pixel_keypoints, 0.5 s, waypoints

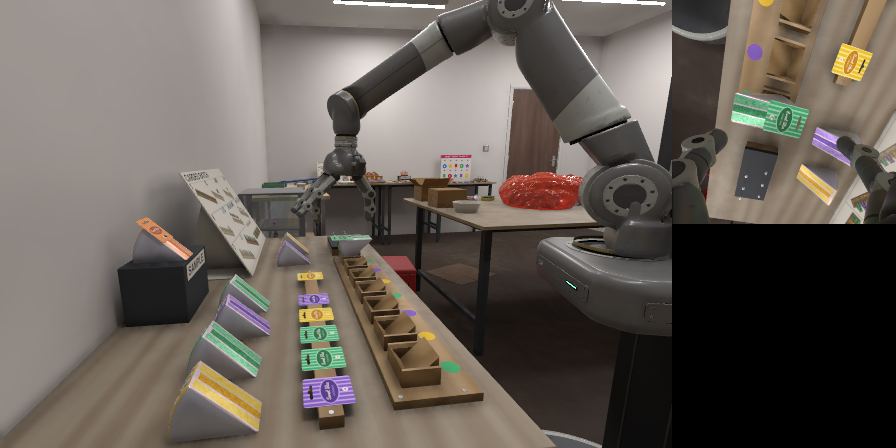R 19 -26 902, -4 98 21, -94 4 -35, 126, tips 0 -77 176, 30 124 157, 0 72 178, -30 124 157. Base. Camera 1071, -1 -98 -19

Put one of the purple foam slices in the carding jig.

R495420506506483519474486495t500514499i500500500m500477500r500500500
